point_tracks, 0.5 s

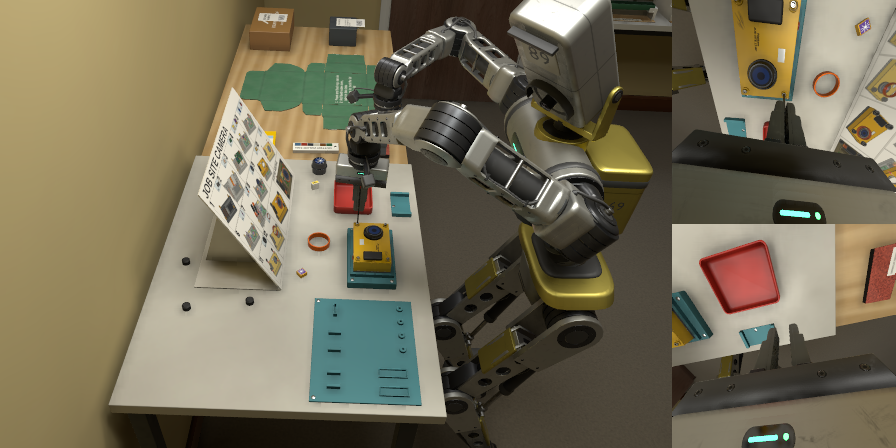R 118 -196 1454, -4 75 66, 2 -66 75, 16. L 53 -44 1289, -4 74 67, -99 -13 8, 2. Base. Camera 942, 4 -74 -67
0: (385.5, 105.6, 1.374)
1: (381.1, 150.8, 1.440)
2: (380.6, 142.9, 1.467)
10: (362.1, 160.8, 1.209)
11: (353.4, 202.9, 1.290)
12: (363.1, 204.2, 1.288)
base: (0.000, 0.000, 0.000)

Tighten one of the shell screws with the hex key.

0: (385.3, 105.8, 1.374)
1: (381.0, 150.9, 1.441)
2: (380.5, 143.1, 1.468)
10: (361.6, 162.3, 1.212)
11: (353.7, 204.0, 1.295)
12: (362.1, 206.0, 1.291)
